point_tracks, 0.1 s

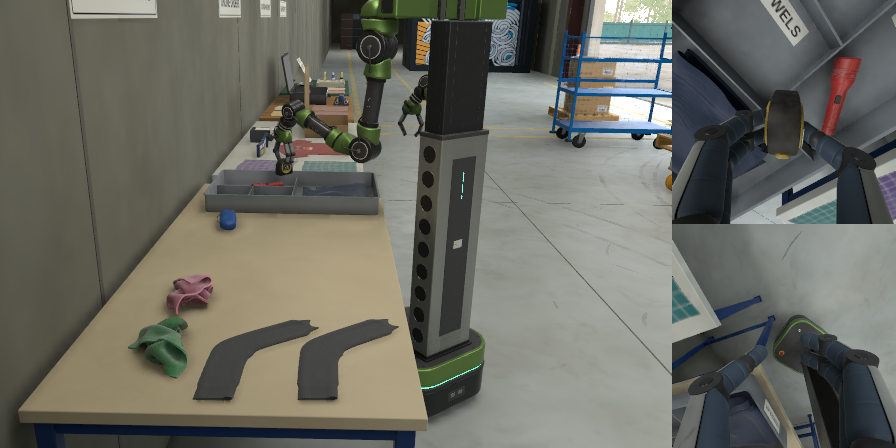R 350 -427 2842, -1 95 33, 97 9 -23, 36, tips 0 -27 146, 12 26 147, -12 26 147. L -220 -260 2552, -1 95 32, -68 -24 69, 26, tips 0 22 145, 12 -22 147, -12 -21 146. Base. Camera 1556, 2 -95 -32
0: (411.1, 105.9, 2.803)
1: (403.8, 131.4, 2.848)
2: (415.7, 132.1, 2.835)
3: (0.000, -0.027, 0.146)
4: (0.012, 0.026, 0.147)
5: (-0.012, 0.026, 0.147)
10: (282.0, 132.7, 2.514)
11: (279.1, 160.2, 2.568)
12: (286.0, 162.1, 2.536)
13: (0.000, 0.022, 0.145)
14: (0.012, -0.022, 0.147)
15: (-0.012, -0.021, 0.146)
base: (0.000, 0.000, 0.000)

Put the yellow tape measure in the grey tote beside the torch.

0: (411.2, 105.9, 2.802)
1: (403.8, 131.4, 2.848)
2: (415.9, 132.1, 2.835)
10: (281.6, 136.1, 2.560)
11: (279.7, 163.2, 2.610)
12: (284.2, 164.5, 2.588)
13: (0.000, 0.002, 0.137)
14: (0.012, -0.004, 0.141)
15: (-0.012, -0.004, 0.140)
